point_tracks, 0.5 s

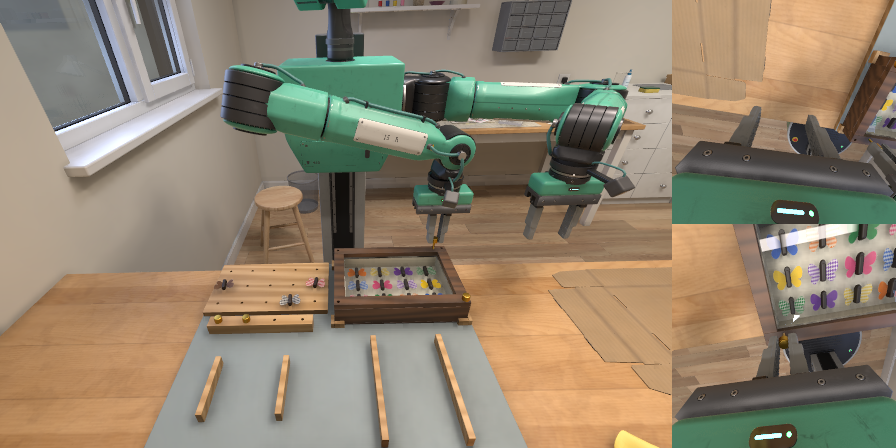R 225 29 722, 2 85 53, -100 2 1, 13. L 424 15 641, 3 84 54, -100 3 2, 60. Base. Camera 528, -3 -85 -53
0: (442.5, 187.8, 0.658)
1: (441.5, 235.6, 0.722)
2: (427.0, 235.9, 0.722)
10: (567.3, 175.6, 0.577)
11: (525.8, 231.2, 0.642)
12: (566.1, 230.1, 0.641)
base: (0.000, 0.000, 0.000)

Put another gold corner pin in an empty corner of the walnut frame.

0: (451.8, 185.3, 0.667)
1: (447.6, 232.7, 0.731)
2: (438.8, 233.0, 0.731)
10: (567.2, 175.4, 0.577)
11: (525.7, 231.1, 0.642)
12: (566.0, 230.0, 0.640)
